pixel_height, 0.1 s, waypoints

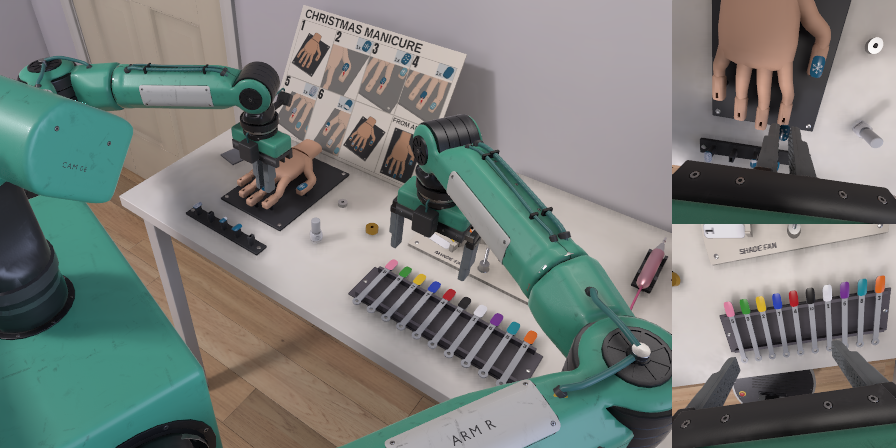R 147 651 656, -1 100 1, 81 1 -59, 110. L -139 712 917, 0 100 -1, 80 0 -60, 12. Base. Camera 793, 0 67 75, 100 0 0

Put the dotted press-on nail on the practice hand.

R428254141500499499500 L265192056500499501498 B500500500
